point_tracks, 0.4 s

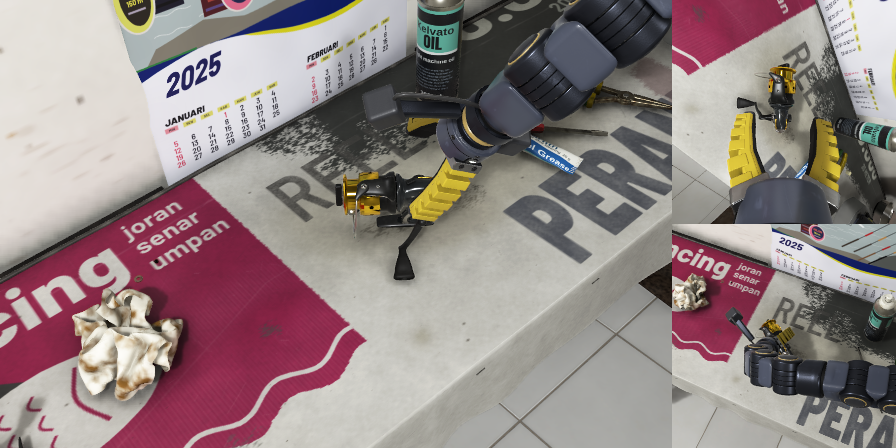R 79 -52 664, -40 29 87, 0 -95 32, 57. Camera 564, -6 -69 -72
0: (503.0, 107.5, 0.560)
1: (424.5, 205.0, 0.652)
2: (421.7, 125.1, 0.676)

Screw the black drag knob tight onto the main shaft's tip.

0: (469.9, 123.5, 0.577)
1: (406.9, 216.3, 0.673)
2: (403.6, 139.5, 0.696)
